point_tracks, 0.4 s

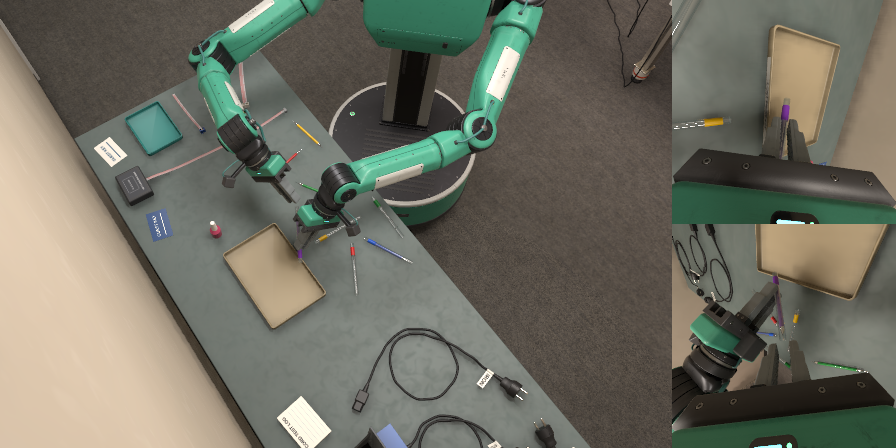R -107 -65 1513, 57 67 48, -60 -6 80, 16. L -84 48 1527, -45 68 58, -71 12 -70, 10. Camera 1472, 0 -44 -90
0: (260.4, 160.7, 1.456)
1: (295.1, 196.4, 1.499)
2: (287.1, 196.1, 1.527)
10: (322.5, 208.9, 1.457)
11: (296.4, 243.5, 1.516)
12: (305.5, 241.8, 1.537)

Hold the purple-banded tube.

0: (256.6, 157.0, 1.450)
1: (291.5, 193.0, 1.493)
2: (283.6, 192.7, 1.521)
10: (322.5, 208.8, 1.457)
11: (296.7, 243.4, 1.517)
12: (305.2, 241.8, 1.536)
